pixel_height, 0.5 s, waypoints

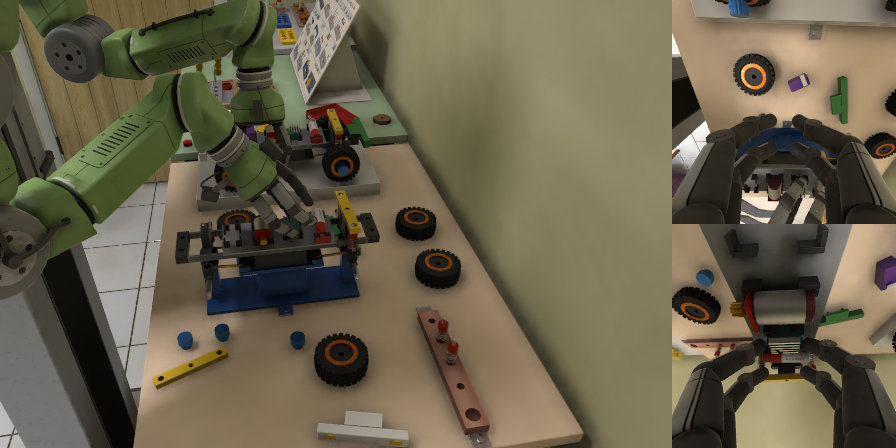R -60 512 741, 59 80 9, -15 0 99, 39, tips 18 -27 147, 18 28 146, -18 27 146, -18 -26 146. L -132 508 881, 4 98 -17, 99 -1 17, 16, tips 18 16 146, 18 -16 146, -18 -16 147, -18 16 147. Base. Camera 670, 0 58 81, 100 0 0

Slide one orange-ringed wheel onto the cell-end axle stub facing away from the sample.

R327191196502509504528t500483500i500516500m500517500r500482500 L262170162500500500496t500497500i500504500m500505500r500496500 B500500500
